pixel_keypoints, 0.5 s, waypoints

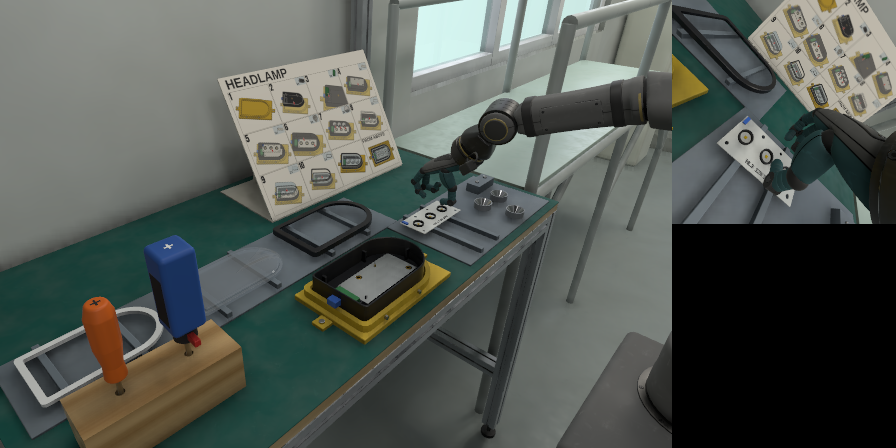R 193 -44 980, -1 86 50, -73 -35 59, 20, tips 13 17 90, 14 62 91, 5 37 62. Base. Camera 507, 1 -86 -51

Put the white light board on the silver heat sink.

R602392510604481508586469511t500499500i500500500m500500500 B500500500
